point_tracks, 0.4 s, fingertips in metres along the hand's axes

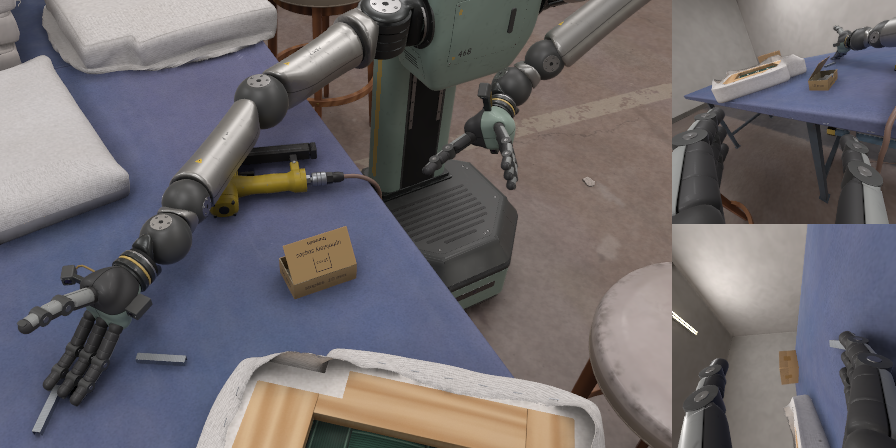R -365 170 863, -48 63 -61, 1 70 72, 126, tips 0 -75 145, 23 70 148, 0 74 146, -23 74 147. L 233 -95 1183, -45 73 -52, -82 -10 57, 126, tips 0 76 145, 23 -74 147, 0 -74 147, -23 -74 147. Camera 812, 0 -72 -70
0: (113.3, 290.6, 0.936)
1: (30.4, 322.0, 0.810)
2: (66.5, 385.7, 0.915)
3 thumb: (0.000, -0.075, 0.145)
4 index: (0.023, 0.070, 0.148)
5 middle: (0.000, 0.074, 0.146)
6 ring: (-0.023, 0.074, 0.147)
10: (490.9, 124.3, 1.245)
11: (430.7, 166.4, 1.224)
12: (508.2, 171.3, 1.141)
13 thumb: (0.000, 0.076, 0.145)
14 index: (0.023, -0.074, 0.147)
15 middle: (0.000, -0.074, 0.147)
16 ring: (-0.023, -0.074, 0.147)

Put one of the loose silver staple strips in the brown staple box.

0: (126.1, 276.3, 0.951)
1: (45.8, 309.5, 0.828)
2: (83.3, 369.8, 0.936)
3 thumb: (0.000, -0.076, 0.145)
4 index: (0.023, 0.087, 0.140)
5 middle: (0.000, 0.074, 0.147)
10: (490.8, 124.6, 1.245)
11: (430.6, 166.8, 1.224)
12: (508.1, 171.7, 1.141)
13 thumb: (0.000, 0.075, 0.145)
